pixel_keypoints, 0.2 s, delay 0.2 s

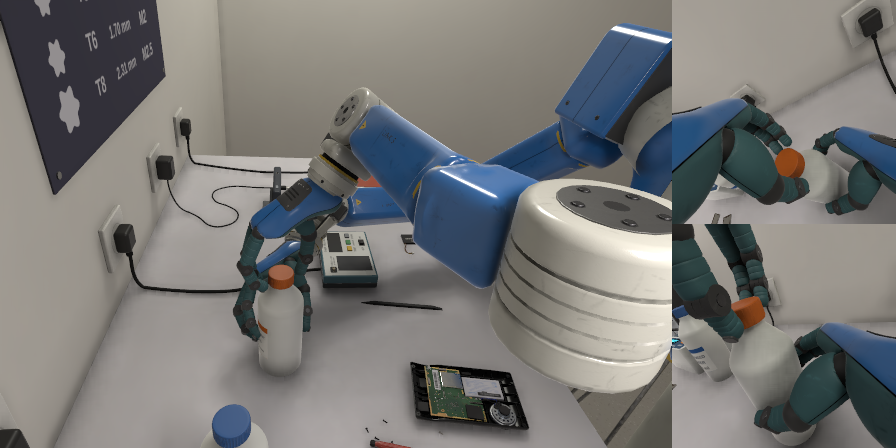R -84 149 633, 19 89 -41, -96 8 -27, 56, tips 15 9 124, 21 79 125, 4 80 125. L -75 64 582, -8 85 53, 86 -20 46, 44, tips 15 -17 124, 21 -76 125, 4 -76 125. Camera 1286, 8 -85 -53

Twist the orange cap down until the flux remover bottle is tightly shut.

R432539501462647498421656504t502536492i499478496m500488498 L444454500459565493426579506t500491500i500509500m500509500
